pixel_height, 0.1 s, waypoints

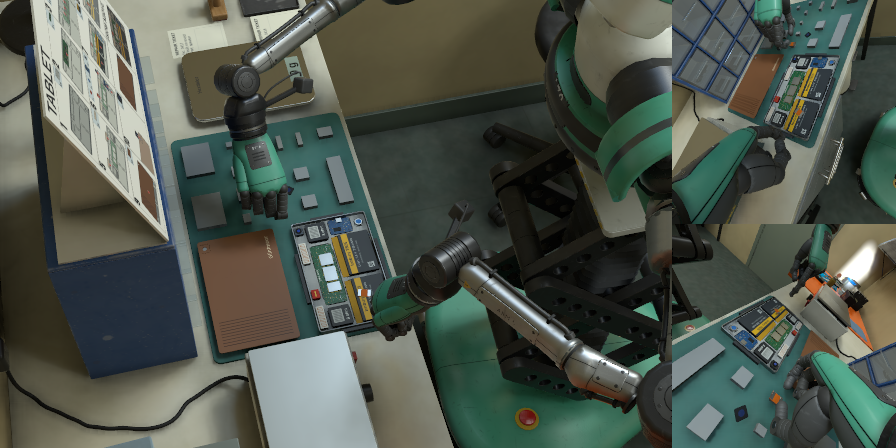R -87 1344 985, 1 100 -1, 34 -1 -94, 8, tips 18 31 107, 18 64 108, 6 43 74, -10 40 66, -21 39 60. L 129 1298 735, 31 95 -11, 89 -33 -32, 0, tips 32 -78 94, 29 -110 121, 5 -41 64, -10 -38 59, -22 -37 55. Base. Camera 1370, 1 82 58, 100 -1 0

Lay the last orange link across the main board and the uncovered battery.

R272205026500499500499t500500500i500500500m500500500r500500499l499500499 L413325072500500500500t501501500i500499500m500500500r500501500l501500500 B500500500
